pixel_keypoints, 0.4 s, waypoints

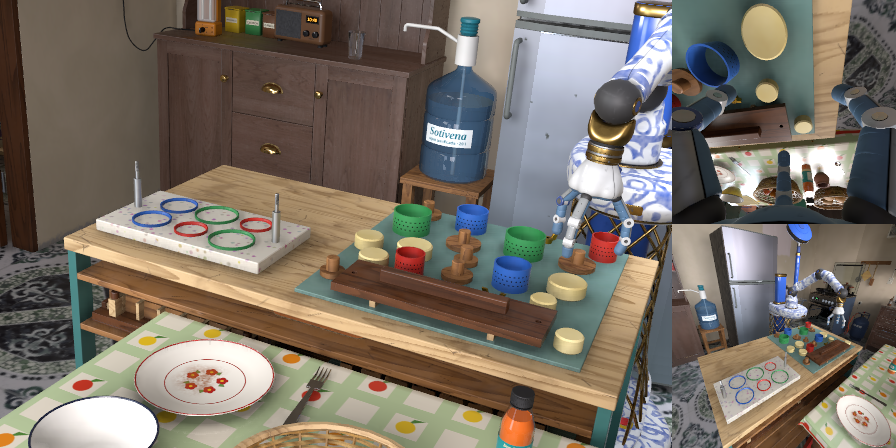R 434 31 1445, -14 93 33, 40 36 -84, 116, tips 0 -66 146, 57 33 147, -57 33 147. Base. Camera 698, 6 -92 -38

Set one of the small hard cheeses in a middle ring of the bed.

R764533450729608456763660438t500501501i500500500m500500500 B500500500
